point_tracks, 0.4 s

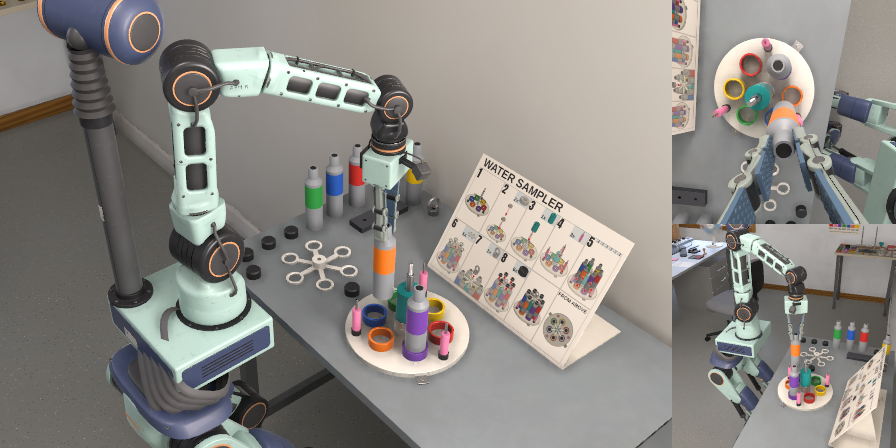R 96 5 1615, 0 80 60, -49 52 -70, 24. Base. Camera 1264, 0 -81 -59
0: (386.3, 174.4, 1.543)
1: (389.3, 220.0, 1.630)
2: (379.2, 231.7, 1.600)
base: (0.000, 0.000, 0.000)

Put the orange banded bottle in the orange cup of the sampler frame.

0: (386.2, 204.4, 1.551)
1: (386.5, 251.8, 1.629)
2: (381.9, 257.4, 1.615)
